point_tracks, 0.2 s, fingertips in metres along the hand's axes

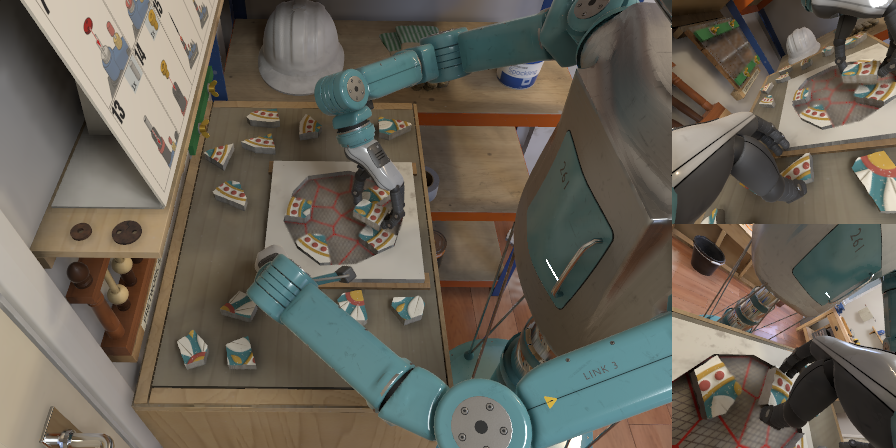R 69 -26 1003, -14 72 68, 76 52 -40, 53, tips 15 11 124, 21 76 125, 4 81 125. L -76 107 907, 15 54 83, 50 68 -53, 51, tips 15 -14 124, 21 -80 125, 4 -80 126. Base. Camera 842, 1 -62 -79
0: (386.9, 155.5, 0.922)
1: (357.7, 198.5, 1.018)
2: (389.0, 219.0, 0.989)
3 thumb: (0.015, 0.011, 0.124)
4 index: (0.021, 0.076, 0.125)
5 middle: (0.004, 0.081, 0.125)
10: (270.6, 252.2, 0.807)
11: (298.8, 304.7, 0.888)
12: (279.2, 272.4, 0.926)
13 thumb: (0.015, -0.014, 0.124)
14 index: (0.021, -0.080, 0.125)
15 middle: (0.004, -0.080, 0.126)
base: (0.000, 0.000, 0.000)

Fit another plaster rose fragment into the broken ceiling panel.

0: (399.2, 155.5, 0.929)
1: (373.0, 202.1, 1.020)
2: (400.5, 215.9, 1.000)
3 thumb: (0.016, 0.019, 0.123)
4 index: (0.020, 0.070, 0.124)
5 middle: (0.004, 0.079, 0.125)
10: (270.7, 252.2, 0.807)
11: (298.9, 304.8, 0.888)
12: (279.3, 272.5, 0.926)
13 thumb: (0.015, -0.013, 0.124)
